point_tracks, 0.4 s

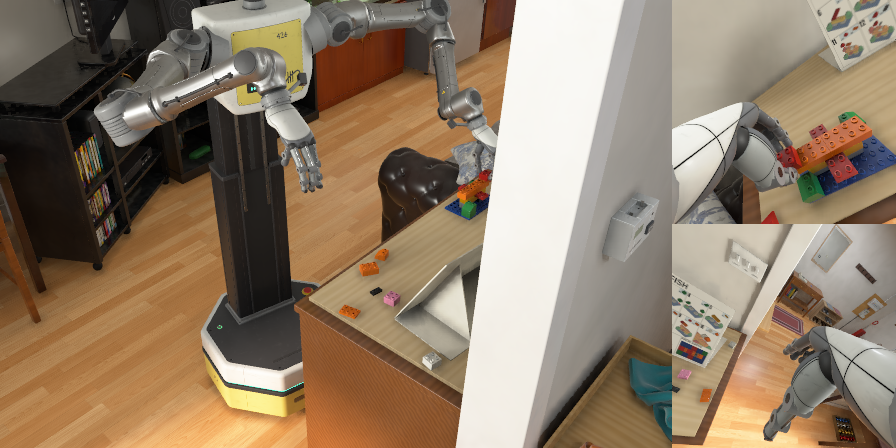R -75 -114 1452, 1 82 57, 53 48 -70, 104, tips 9 -10 133, 25 112 135, 7 113 135, -11 113 131. L 478 -163 2128, 0 83 55, -74 -37 56, 31, tips 14 -25 134, 26 -72 136, 7 -73 135, -11 -47 60. Base. Camera 1187, -2 -82 -57
0: (297.7, 120.2, 1.384)
1: (286.6, 158.9, 1.495)
2: (314.7, 183.0, 1.409)
3: (0.009, -0.010, 0.133)
4: (0.025, 0.112, 0.135)
5: (0.007, 0.113, 0.135)
6: (-0.011, 0.113, 0.131)
10: (490.1, 137.4, 2.061)
11: (478.6, 169.0, 2.142)
12: (492.4, 174.2, 2.113)
13: (0.014, -0.025, 0.134)
14: (0.026, -0.072, 0.136)
15: (0.007, -0.073, 0.135)
16: (-0.011, -0.047, 0.060)
base: (0.000, 0.000, 0.000)

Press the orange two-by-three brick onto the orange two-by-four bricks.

0: (297.7, 120.4, 1.384)
1: (286.6, 159.1, 1.496)
2: (314.8, 183.2, 1.409)
10: (490.6, 129.4, 2.042)
11: (476.9, 160.8, 2.127)
12: (494.8, 167.4, 2.090)
13: (0.014, -0.019, 0.134)
14: (0.026, -0.081, 0.135)
15: (0.007, -0.083, 0.135)
16: (-0.011, -0.045, 0.068)
